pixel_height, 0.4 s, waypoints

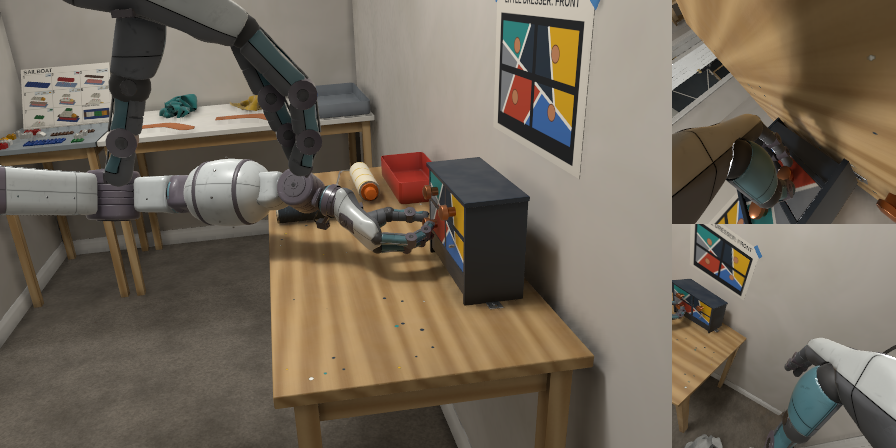R -110 122 458, 0 100 0, 99 0 10, 119, tips 21 -14 152, 30 130 154, 6 130 155. L 135 448 1066, 99 -1 11, -10 -35 93, 19, tips 21 -39 154, 34 -78 155, 9 -78 155. Base. Camera 536, -3 38 93, 100 7 0

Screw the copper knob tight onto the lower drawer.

R208156414t500500500 L421223088535500504482t503475490i498512495m499512494 B500500500
